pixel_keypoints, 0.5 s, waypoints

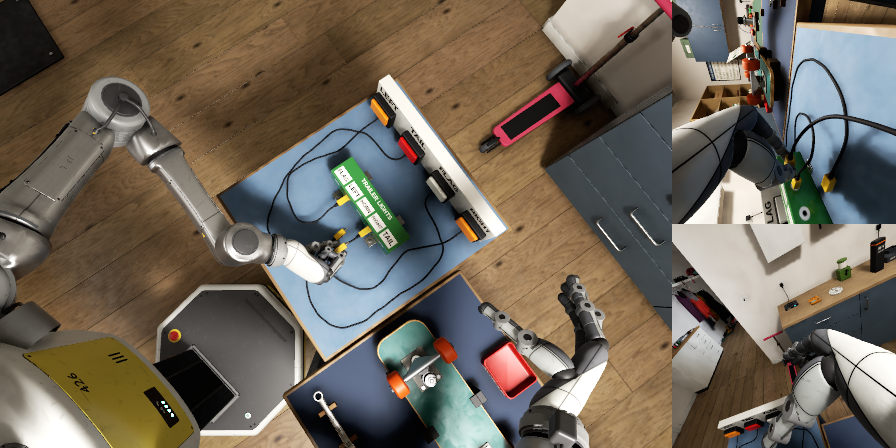R 253 95 550, -27 -70 66, 96 -18 20, 104, tips 9 -10 133, 25 112 135, 7 113 135, -11 113 131. L 6 57 939, 64 -37 67, -59 -80 13, 1, tips 16 -38 135, 18 -62 136, 7 -49 67, -11 -46 60. Camera 1004, -1 -16 -99

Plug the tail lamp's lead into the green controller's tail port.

R756741500651625500734594500 L496578521529539518532547519t506460480i507538479m500501501r500501501
